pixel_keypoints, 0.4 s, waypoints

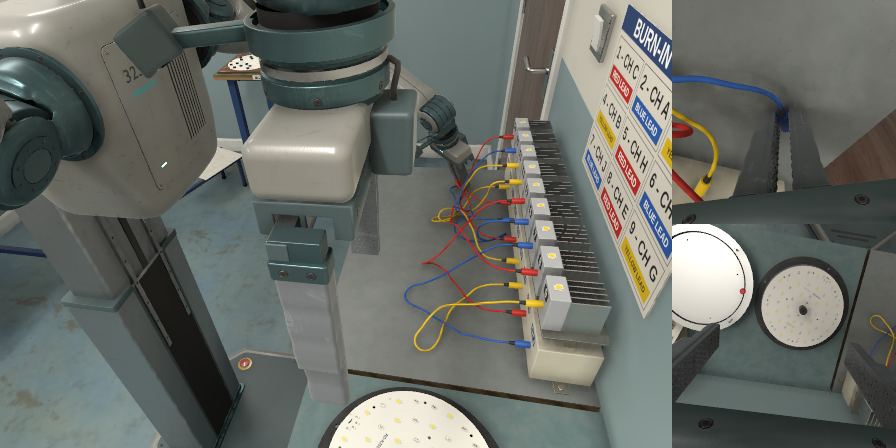R 11 58 322, 9 78 62, 21 -63 75, 128. L 360 -117 1219, 45 58 68, -42 -54 73, 11. Base. Camera 720, -9 -78 -62

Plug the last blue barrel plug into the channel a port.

R498408500 L611382504628423491630428497 B500500500
